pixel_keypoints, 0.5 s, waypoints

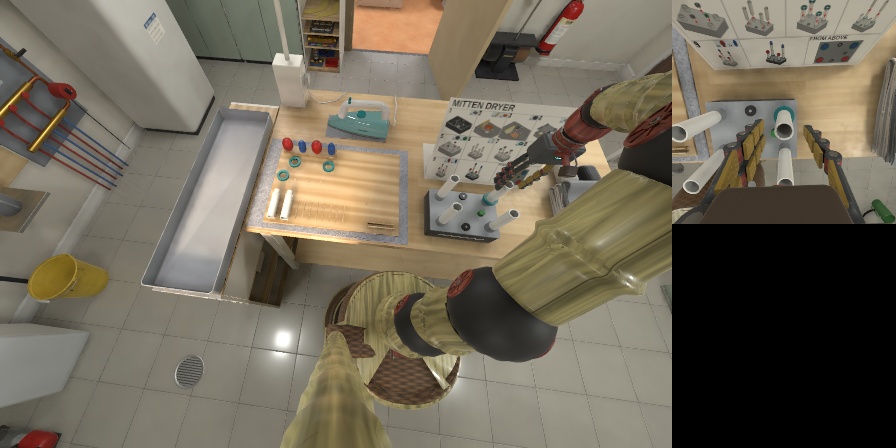R 555 -131 706, 0 38 92, 99 11 -5, 63. Base. Camera 797, 0 -38 -92

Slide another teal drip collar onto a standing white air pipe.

R687372454642414461670418461
